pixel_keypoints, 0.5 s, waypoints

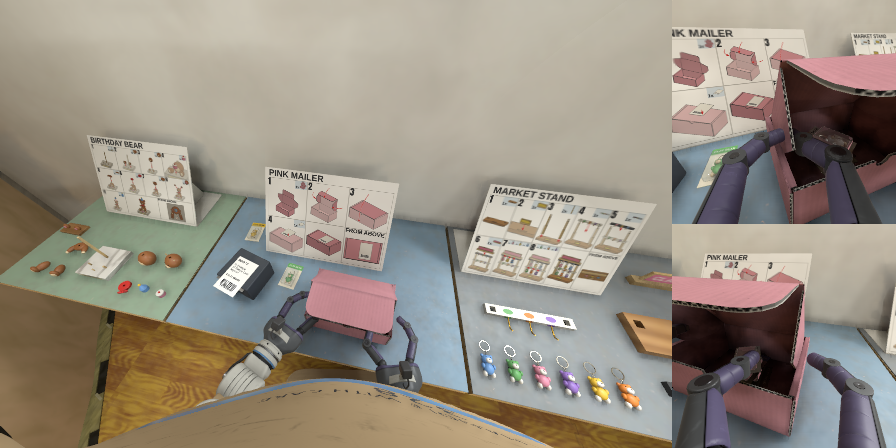R 124 245 551, -6 -64 77, 100 -4 4, 55, tips 0 -37 146, 0 35 147. L -66 193 594, 50 -54 68, 86 39 -33, 0, tips 0 8 145, 0 -5 145. Base. Camera 693, 0 -64 -76

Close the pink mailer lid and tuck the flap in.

R590761384537672403595657418t500470499i500531500 L445667501478611501472605501t500478486i500528483
